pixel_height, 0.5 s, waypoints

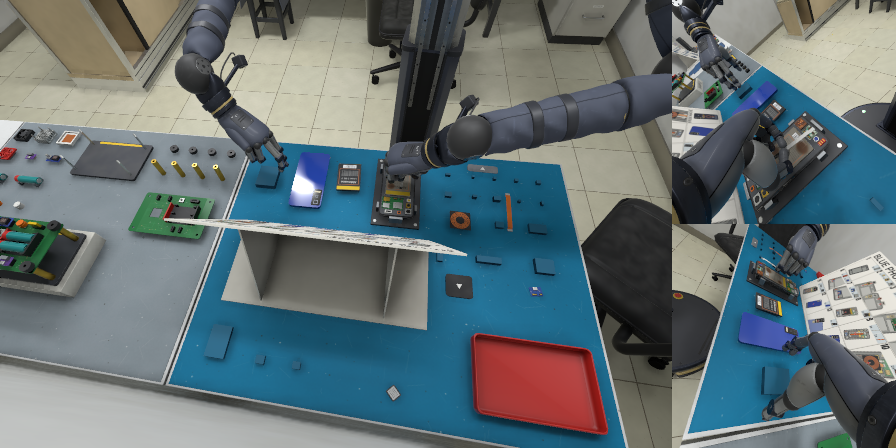R -203 587 527, 1 100 0, 84 -1 -55, 94, tips 15 -8 124, 24 101 126, 6 102 125, -10 40 66, -21 39 60. L 123 602 468, 5 99 11, 91 0 -40, 0, tips 17 -38 106, 19 -53 108, 7 -44 70, -10 -41 62, -21 -40 56. Base. Camera 649, -5 87 49, 100 5 0

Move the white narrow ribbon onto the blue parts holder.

R264155063500500500501t500499500i500500500r500500500l500500500 L419170059501496503500t500499500i500502499m500500500r500500500l501500499 B500500500
